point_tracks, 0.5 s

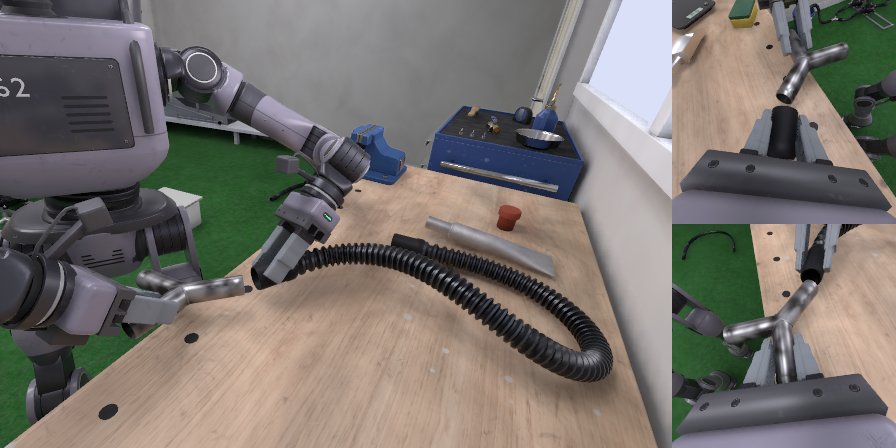R -230 107 452, 38 31 87, 87 21 -45, 29. L -100 66 529, -56 80 -19, -57 -21 79, 34. Camera 389, 8 -87 -49
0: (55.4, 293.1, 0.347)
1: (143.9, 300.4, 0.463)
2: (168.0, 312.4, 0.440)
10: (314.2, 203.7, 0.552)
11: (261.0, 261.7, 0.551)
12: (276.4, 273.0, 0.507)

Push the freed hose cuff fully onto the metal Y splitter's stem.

0: (58.0, 293.3, 0.347)
1: (151.0, 303.0, 0.457)
2: (161.5, 307.3, 0.449)
10: (313.7, 203.5, 0.549)
11: (264.6, 264.9, 0.536)
12: (270.1, 269.2, 0.520)
